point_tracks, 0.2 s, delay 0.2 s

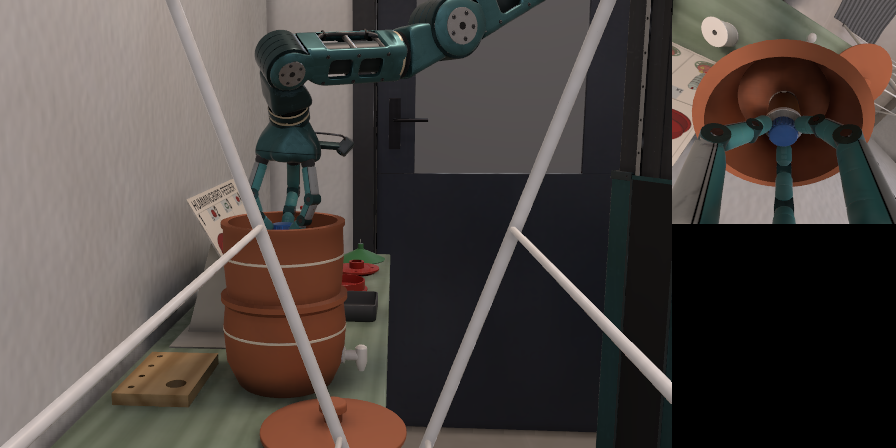R -78 -2 1035, -8 99 14, -15 13 -98, 31, tips 0 -25 153, 20 11 153, -21 12 153. Base. Camera 418, -1 -99 -17
0: (288.2, 141.6, 1.019)
1: (286.5, 219.7, 1.060)
2: (278.9, 224.0, 1.010)
3: (0.000, -0.025, 0.153)
4: (0.020, 0.011, 0.153)
5: (-0.021, 0.012, 0.153)
base: (0.000, 0.000, 0.000)

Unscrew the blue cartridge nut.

0: (285.8, 141.9, 1.017)
1: (283.9, 220.8, 1.051)
2: (281.6, 223.9, 1.020)
3: (0.000, 0.000, 0.141)
4: (-0.008, -0.004, 0.135)
5: (0.008, -0.004, 0.135)
base: (0.000, 0.000, -0.001)
